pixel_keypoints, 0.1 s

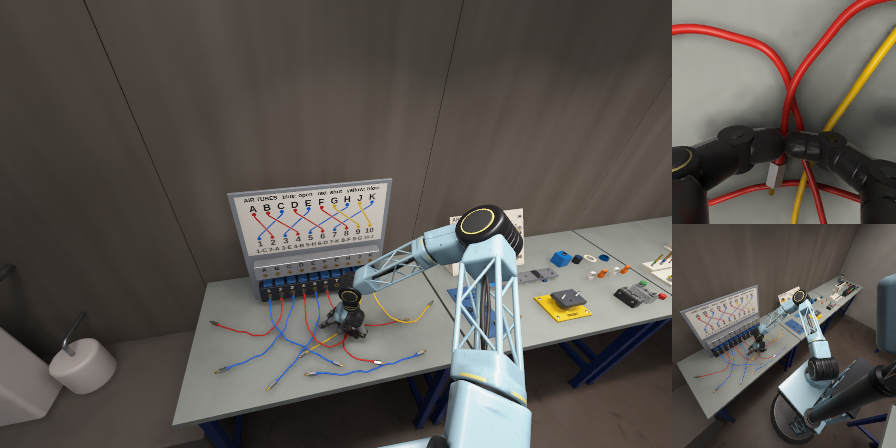R 54 446 1082, 0 81 58, -87 -29 40, 0, tips 0 -11 159, 30 112 167, 0 9 160, -30 112 167. Base. Head -9 36. Camera 1003, 0 -81 -58

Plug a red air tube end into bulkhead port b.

R513631494t500517487i500492505m500472479r500492505 B500500500 E499500
